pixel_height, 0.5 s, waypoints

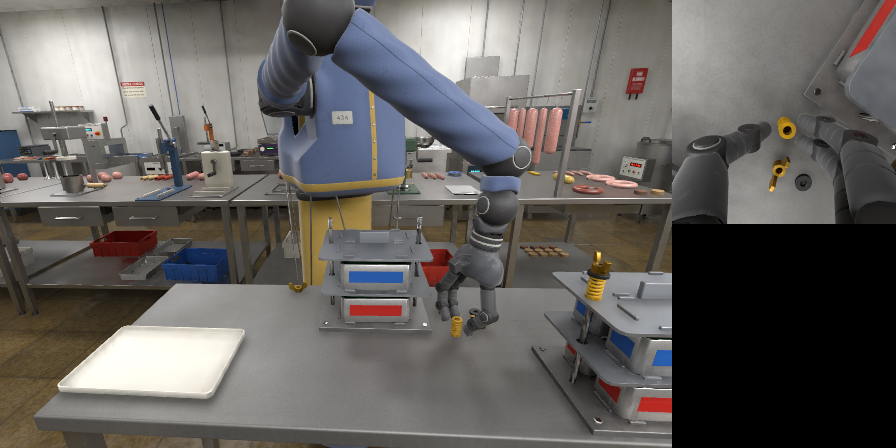R 266 442 646, -18 98 2, -43 -9 90, 33, tips 0 -28 176, 15 27 178, -15 27 178. Base. Camera 485, -1 31 95, 100 2 0

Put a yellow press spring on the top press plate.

R458323029500500500499t500500500i500500500m500499500 B500500500
